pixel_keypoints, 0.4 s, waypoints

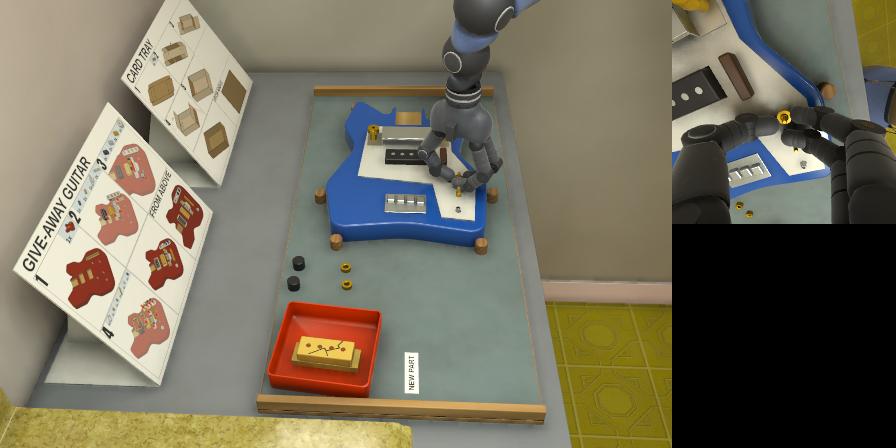R 225 -79 1345, 5 74 67, 86 31 -41, 6, tips 0 -17 159, 15 16 161, -15 7 158. Base. Camera 911, -5 -74 -67

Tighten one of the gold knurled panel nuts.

R626355500612436496631434504t500496500i500504500m500511501 B500500500
